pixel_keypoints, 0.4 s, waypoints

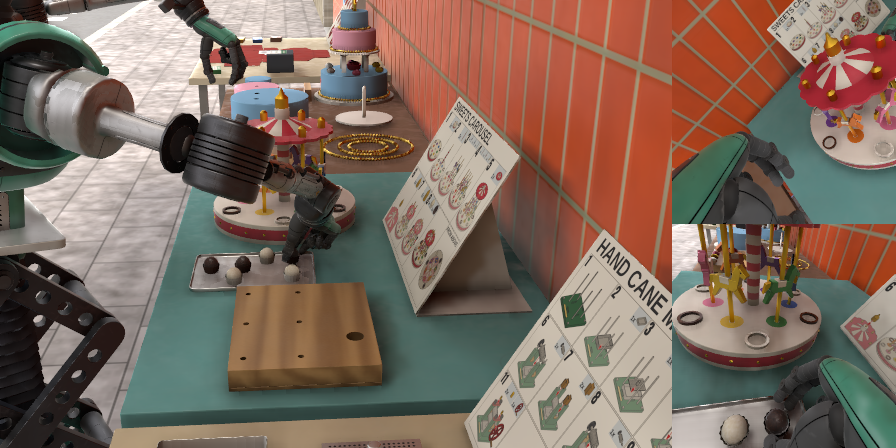R -78 49 1466, -41 75 51, 44 -33 84, 33, tips 15 23 124, 24 71 126, 7 71 126, -10 40 66, -21 39 59. L -258 -333 1802, 0 93 36, -98 -7 19, 33, tips 16 -23 124, 24 -71 126, 6 -71 125, -10 -40 65, -22 -39 59. Base. Camera 573, -1 -93 -37

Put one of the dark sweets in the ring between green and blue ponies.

R481462501448544499463527502t500499500i500500500m500500500r500500500l500500500 L384201500376281499397282500t500501499m500500500r500500500l501500499 B500500500
